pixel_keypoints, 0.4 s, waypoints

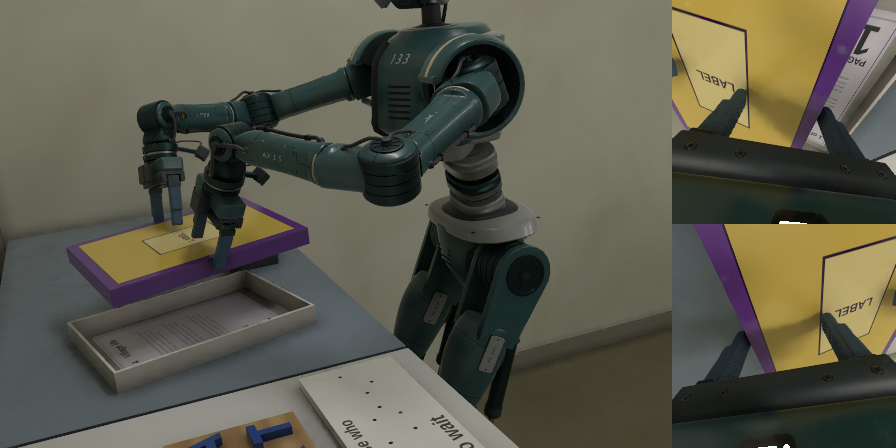R -333 -5 1527, 11 99 -4, 54 -10 -83, 87. L -226 40 1366, -27 84 48, 50 54 -68, 86. Base. Camera 1385, -9 -95 -29

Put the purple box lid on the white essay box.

R321431449319529448339521449 L386479447382594452359540450 B500500500
